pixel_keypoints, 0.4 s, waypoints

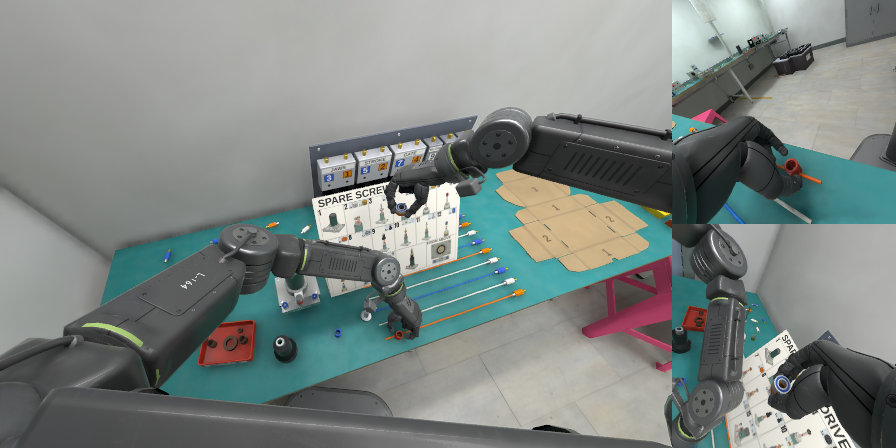R 129 -29 495, -7 71 70, -83 -43 36, 14, tips 13 25 104, 20 51 105, 6 53 104, -9 36 47, -18 35 43. L 163 276 633, -12 80 59, -91 -32 25, 18, tips 13 -18 104, 13 -60 105, 5 -37 62, -8 -34 55, -18 -33 50. Base. Head 4 52. Camera 698, 0 -61 -79

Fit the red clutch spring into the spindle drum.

R582395500569480505559474495t502525490i498488495m499488495r500500500l501499501 L576620513554656514571668511t500500500i500500500m500500500r500500500l500500499 B500500500
